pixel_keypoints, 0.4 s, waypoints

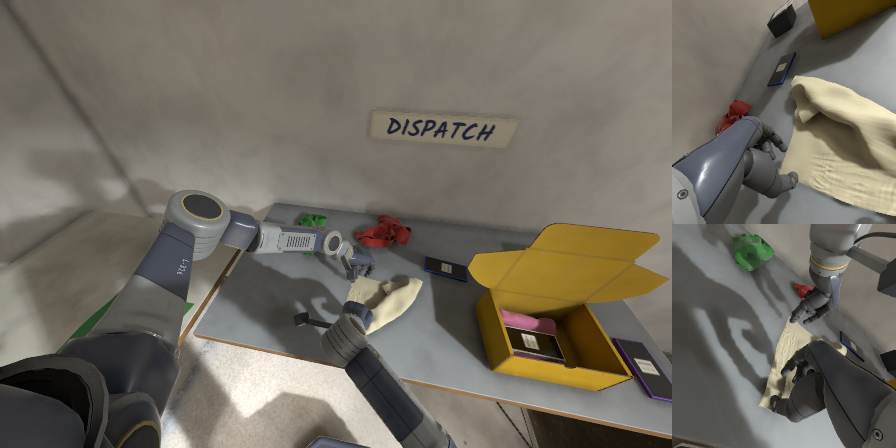R 34 288 663, 0 74 67, 30 -64 71, 20, tips 15 22 124, 15 71 125, 7 44 75, -10 40 66, -21 40 60. L 79 171 784, -1 74 67, -90 28 -32, 20, tips 15 -22 125, 15 -71 125, 6 -44 74, -10 -40 66, -21 -39 60. Base. Head 10 42. Camera 684, 0 -74 -67

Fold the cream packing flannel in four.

R512625510508670504512646513t500500500i500500500m500500500r500500500l500500500 L526540500519579502527575498t500499500i500500500m500500500r500500500l501500499
